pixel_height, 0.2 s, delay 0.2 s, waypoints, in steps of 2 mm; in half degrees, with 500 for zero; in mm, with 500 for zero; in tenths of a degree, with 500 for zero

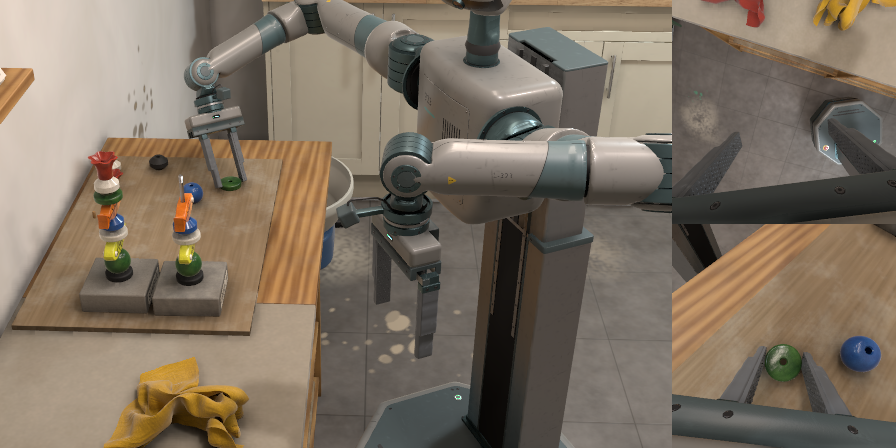R -252 1128 2029, 26 85 -46, -87 0 -48, 52. L 96 870 1140, 0 100 0, -38 0 92, 128. Base. Camera 2018, 0 52 85, 100 0 0

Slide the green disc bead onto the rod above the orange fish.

R227164467500500501490 L401320574 B500500500
